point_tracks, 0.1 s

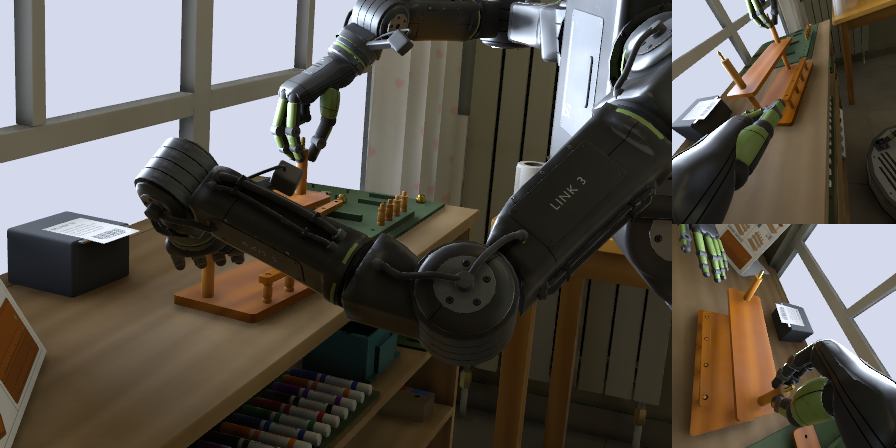R -44 -102 1539, -10 97 24, -90 1 -44, 7, tips 14 37 124, 24 57 126, 7 61 125, -10 43 56, -22 42 51. L -111 95 1198, 18 91 38, 11 37 -92, 28, tips 56 -104 74, 26 -141 100, 4 -153 102, -18 -145 97, -40 -123 85. Base. Camera 469, 6 -96 -26
0: (312.5, 66.1, 1.510)
1: (312.9, 151.1, 1.545)
2: (295.6, 150.8, 1.533)
3: (0.014, 0.037, 0.124)
4: (0.024, 0.057, 0.126)
5: (0.007, 0.061, 0.125)
6: (-0.010, 0.043, 0.056)
7: (-0.022, 0.042, 0.051)
10: (210.0, 209.6, 1.152)
11: (234.9, 318.7, 1.175)
12: (233.6, 299.5, 1.220)
13: (0.056, -0.104, 0.074)
14: (0.026, -0.141, 0.100)
15: (0.004, -0.153, 0.102)
16: (-0.018, -0.145, 0.097)
17: (-0.040, -0.123, 0.085)
base: (0.000, 0.000, 0.000)

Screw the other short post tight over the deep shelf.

0: (313.2, 68.2, 1.507)
1: (311.2, 153.4, 1.539)
2: (297.2, 152.1, 1.536)
3: (0.017, 0.049, 0.121)
4: (0.022, 0.051, 0.124)
5: (0.006, 0.053, 0.122)
6: (-0.010, 0.044, 0.056)
7: (-0.021, 0.041, 0.051)
10: (205.0, 219.9, 1.178)
11: (211.8, 328.6, 1.201)
12: (220.4, 309.0, 1.245)
13: (0.056, -0.104, 0.075)
14: (0.027, -0.144, 0.096)
15: (0.004, -0.152, 0.103)
17: (-0.040, -0.124, 0.084)
